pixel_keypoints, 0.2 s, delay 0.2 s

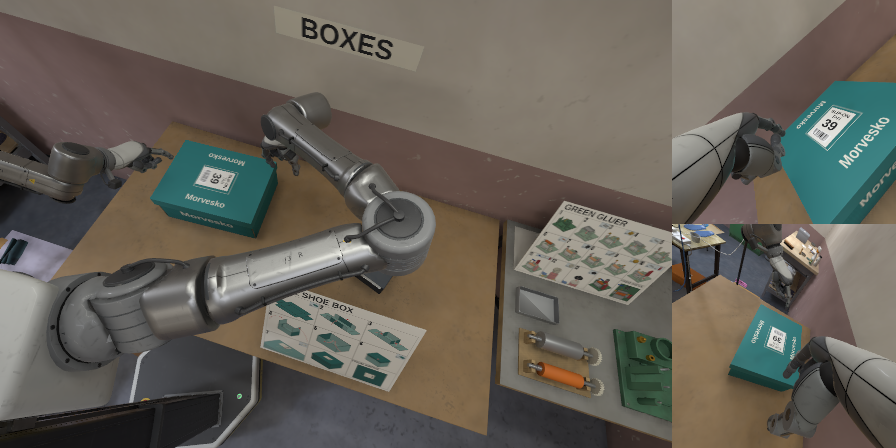R -145 -155 850, 7 52 85, -88 -38 30, 38, tips 12 13 134, 16 88 136, 7 47 80, -11 43 71. L -562 -161 947, -5 33 94, -46 83 -31, 0, tips 27 -85 102, 31 -119 131, 5 -44 70, -11 -40 63. Base. Camera 1062, 9 -45 -89

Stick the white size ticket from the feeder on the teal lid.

R436365502458420500437409503t500500500i500500500m500500499r500500500 L252358436276403439282398440t500500501i500501501m500500500r500500500 B500500500
